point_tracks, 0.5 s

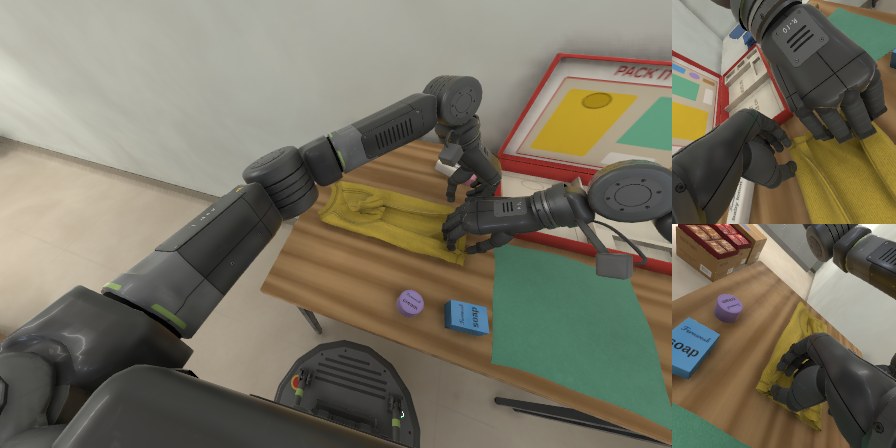R 255 45 450, -1 54 84, -95 -28 16, 21, tips 15 29 124, 21 65 125, 4 65 125, -13 65 122, -27 67 109. L 279 -54 501, 1 55 84, -95 -27 18, 21, tips 15 -29 124, 21 -65 125, 4 -65 125, -12 -66 122, -28 -68 109. Base. Camera 455, -4 -55 -83
0: (499.9, 210.8, 0.349)
1: (472.5, 248.6, 0.446)
2: (451.4, 242.6, 0.453)
3: (0.015, 0.029, 0.124)
4: (0.021, 0.065, 0.125)
5: (0.004, 0.065, 0.125)
6: (-0.013, 0.065, 0.122)
7: (-0.027, 0.067, 0.109)
10: (490.9, 155.7, 0.400)
11: (450.5, 196.4, 0.504)
12: (469.8, 201.0, 0.497)
13: (0.015, -0.029, 0.124)
14: (0.021, -0.065, 0.125)
15: (0.004, -0.065, 0.125)
16: (-0.012, -0.066, 0.122)
17: (-0.028, -0.068, 0.109)
base: (0.000, 0.000, 0.000)

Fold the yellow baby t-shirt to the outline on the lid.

0: (492.6, 218.4, 0.366)
1: (467.9, 253.2, 0.464)
2: (447.5, 247.3, 0.471)
4: (0.021, 0.066, 0.125)
5: (0.004, 0.066, 0.125)
6: (-0.013, 0.065, 0.121)
7: (-0.028, 0.066, 0.109)
10: (492.7, 171.4, 0.425)
11: (453.9, 207.0, 0.530)
12: (472.5, 211.5, 0.522)
